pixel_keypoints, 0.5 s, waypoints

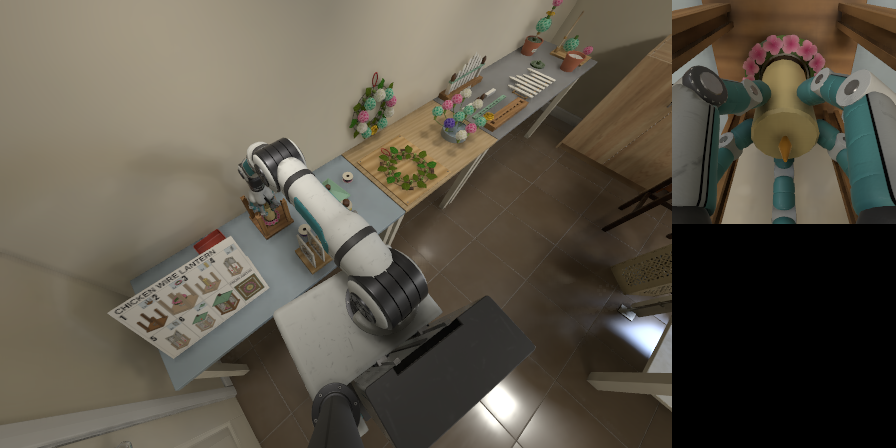R -320 -77 1146, 0 50 87, -97 -21 12, 42, tips 0 -30 146, 28 -9 146, 17 24 146, -16 22 146, -26 -8 146. Base. Camera 1066, 0 -50 -86

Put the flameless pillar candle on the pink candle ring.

R424453512435478512426475510t500501500i498500499m498499499r501498499l501500499 B501500500
